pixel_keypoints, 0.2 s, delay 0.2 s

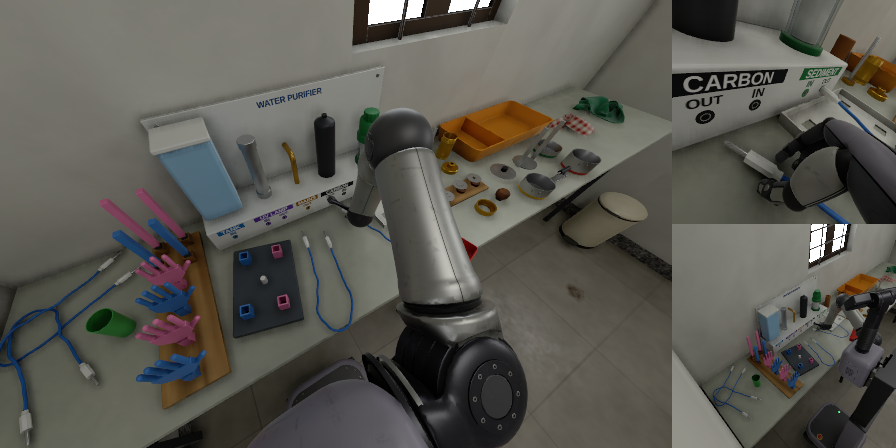R 50 -41 791, -36 32 88, 60 -64 48, 14, tips 13 20 105, 12 58 105, 6 36 62, -8 34 56. Base. Head -29 53. Camera 624, 0 -60 -80

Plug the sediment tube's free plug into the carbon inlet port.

R528462509510486511514480504t500499500i500500500m500500500r500500500 B500500500 E499500
